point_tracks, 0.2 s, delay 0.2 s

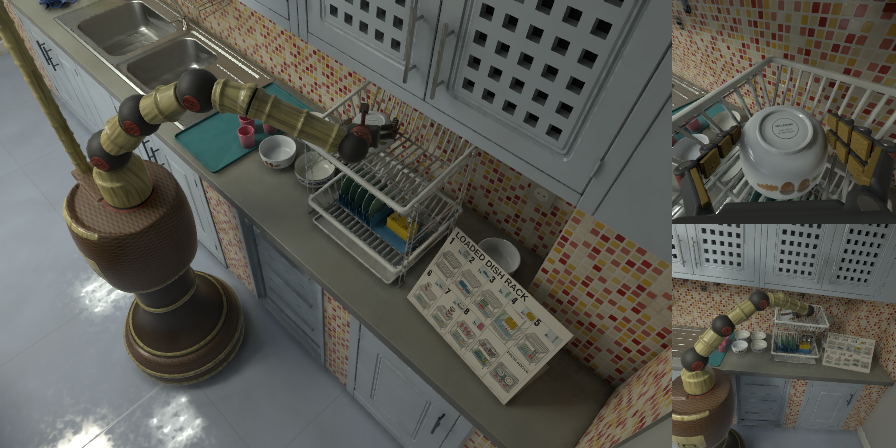R 112 -312 1550, 24 -41 88, 97 12 -21, 127. Base. Camera 1424, 0 -61 -79
0: (363.9, 131.5, 1.444)
1: (348.1, 119.9, 1.565)
2: (395.2, 123.8, 1.534)
base: (0.000, 0.000, 0.000)

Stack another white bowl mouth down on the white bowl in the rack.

0: (364.0, 131.5, 1.444)
1: (347.4, 119.8, 1.566)
2: (396.0, 124.0, 1.534)
